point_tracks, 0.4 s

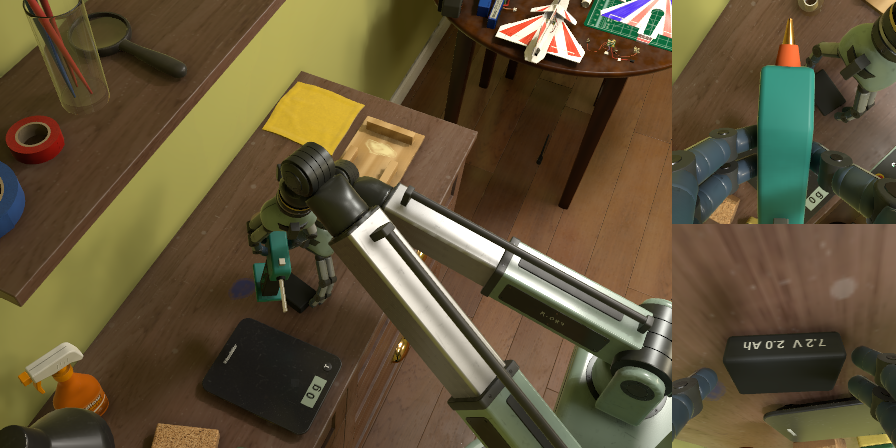R -79 119 1497, -35 83 43, 77 52 -38, 95, tips 0 -57 145, 12 56 147, -12 55 147. L -100 32 1269, -25 45 86, 96 -3 29, 25, tips 0 21 145, 12 -21 146, -12 -21 146. Camera 1299, 2 -60 -80
0: (316.1, 232.9, 1.446)
1: (274.4, 267.0, 1.519)
2: (317.6, 298.6, 1.476)
3: (0.000, -0.057, 0.145)
4: (0.012, 0.056, 0.147)
5: (-0.012, 0.055, 0.147)
10: (289.8, 209.2, 1.166)
11: (289.1, 241.7, 1.276)
12: (262.9, 242.6, 1.262)
13: (0.000, 0.021, 0.145)
14: (0.012, -0.021, 0.146)
15: (-0.012, -0.021, 0.146)

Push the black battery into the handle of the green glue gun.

0: (315.7, 237.8, 1.455)
1: (278.2, 273.9, 1.524)
2: (312.6, 299.7, 1.489)
3: (0.000, -0.052, 0.145)
4: (0.012, 0.049, 0.146)
5: (-0.012, 0.047, 0.147)
10: (290.1, 209.0, 1.165)
11: (285.0, 241.8, 1.273)
12: (267.5, 242.4, 1.264)
13: (0.000, -0.010, 0.130)
14: (0.012, 0.006, 0.134)
15: (-0.012, 0.007, 0.133)
